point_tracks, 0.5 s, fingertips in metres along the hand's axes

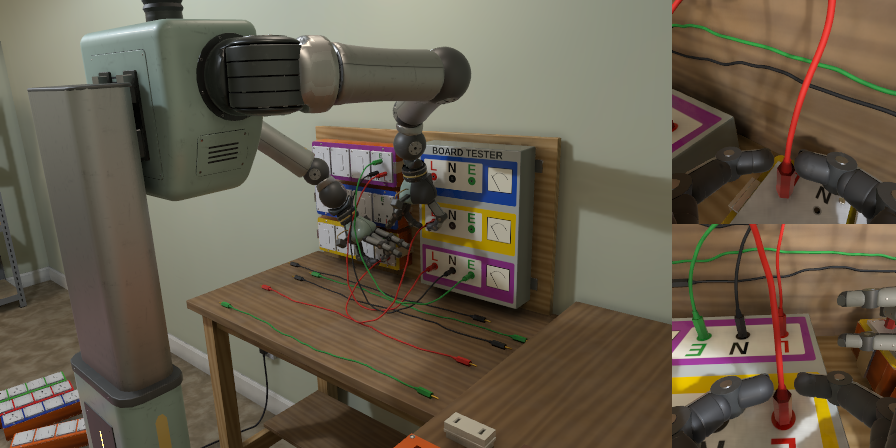R 226 13 1430, 23 86 45, -75 -15 65, 14, tips 0 -17 129, 23 98 133, 0 15 130, -23 97 133. L 126 108 1566, 58 81 7, -56 33 76, 13, tips 0 16 129, 23 -100 132, 0 -15 130, -23 -98 133. Base. Camera 626, -6 -96 -28
0: (416.5, 186.0, 1.375)
1: (429.9, 229.2, 1.419)
2: (418.6, 227.2, 1.441)
3 thumb: (0.000, -0.017, 0.129)
4 index: (0.023, 0.098, 0.133)
5 middle: (0.000, 0.015, 0.130)
6 ring: (-0.023, 0.097, 0.133)
10: (355.7, 226.9, 1.557)
11: (376.8, 263.7, 1.578)
12: (384.3, 260.3, 1.553)
13 thumb: (0.000, 0.016, 0.129)
14 index: (0.023, -0.100, 0.132)
15 middle: (0.000, -0.015, 0.130)
16 ring: (-0.023, -0.098, 0.133)
base: (0.000, 0.000, 0.000)

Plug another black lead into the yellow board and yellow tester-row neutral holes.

0: (413.5, 184.5, 1.364)
1: (428.2, 228.4, 1.406)
2: (414.7, 226.0, 1.432)
3 thumb: (0.000, -0.020, 0.129)
4 index: (0.023, 0.103, 0.128)
5 middle: (0.000, 0.018, 0.131)
6 ring: (-0.023, 0.103, 0.129)
10: (351.6, 226.0, 1.549)
11: (372.2, 263.3, 1.573)
12: (381.3, 259.2, 1.542)
13 thumb: (0.000, 0.019, 0.129)
14 index: (0.023, -0.102, 0.129)
15 middle: (0.000, -0.019, 0.131)
16 ring: (-0.023, -0.102, 0.129)
